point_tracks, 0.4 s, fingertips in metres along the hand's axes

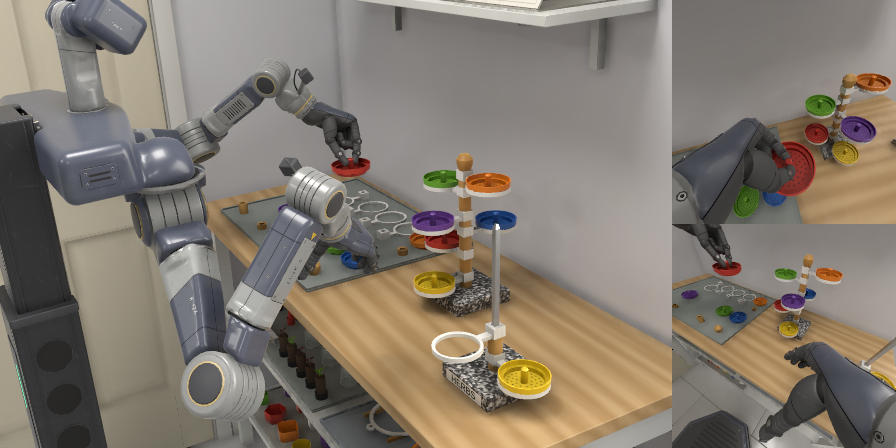R -8 71 1324, -30 70 65, 79 -20 58, 96, tips 15 -12 123, 21 106 124, 4 106 125, -13 107 122, -28 104 102. L 30 -138 1651, 29 95 -6, -87 24 -43, 1, tips 15 -34 124, 16 -56 125, 7 -45 63, -10 -43 56, -22 -42 51. Base. Camera 1631, -7 -93 -37
0: (352.5, 214.7, 1.247)
1: (302.6, 272.7, 1.291)
2: (357.1, 257.1, 1.358)
3 thumb: (0.015, -0.012, 0.123)
4 index: (0.021, 0.106, 0.124)
5 middle: (0.004, 0.106, 0.125)
6 ring: (-0.013, 0.107, 0.122)
7 little: (-0.028, 0.104, 0.102)
10: (332.6, 104.3, 1.658)
11: (344.8, 158.9, 1.646)
12: (353.3, 156.9, 1.655)
13 thumb: (0.015, -0.034, 0.124)
14 index: (0.016, -0.056, 0.125)
15 middle: (0.007, -0.045, 0.063)
16 ring: (-0.010, -0.043, 0.056)
17 little: (-0.022, -0.042, 0.051)
base: (0.000, 0.000, 0.000)

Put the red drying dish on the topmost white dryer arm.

0: (352.8, 215.3, 1.245)
1: (302.9, 273.3, 1.290)
2: (357.4, 257.6, 1.356)
10: (332.8, 104.3, 1.656)
11: (345.1, 158.9, 1.645)
12: (353.3, 157.0, 1.653)
13 thumb: (0.018, -0.048, 0.120)
14 index: (0.018, -0.043, 0.120)
16 ring: (-0.011, -0.042, 0.056)
base: (0.003, -0.110, -0.105)
